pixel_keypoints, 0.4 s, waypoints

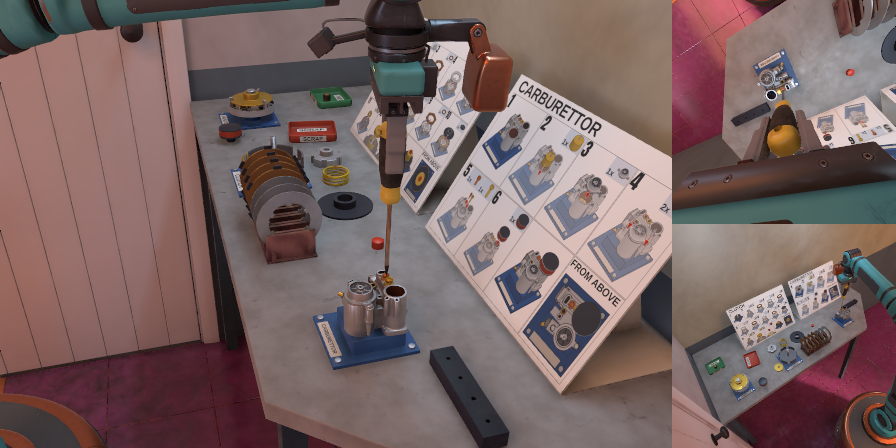R 67 -82 782, 0 87 50, -5 -50 87, 33. Camera 581, 0 -87 -50

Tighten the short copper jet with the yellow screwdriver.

R560246497545403510567387486
